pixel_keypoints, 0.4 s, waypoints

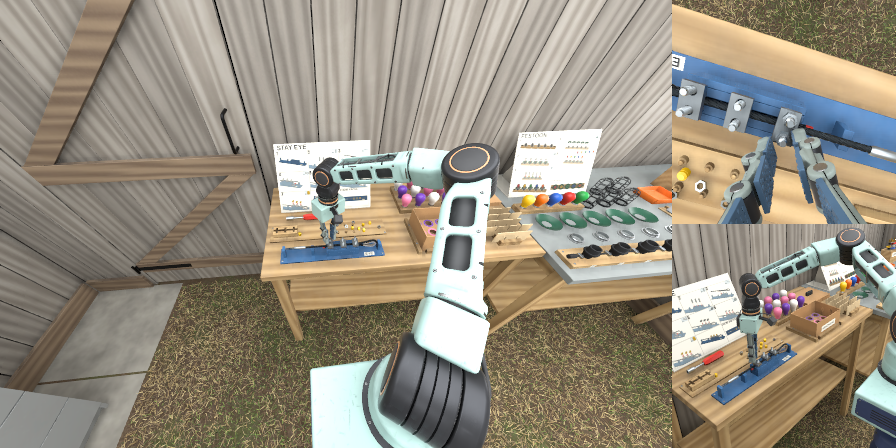R -25 47 840, -1 69 73, -79 44 -43, 19. Base. Camera 726, 0 -69 -73

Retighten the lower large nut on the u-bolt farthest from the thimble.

R492484504496514503488522504 B500500500
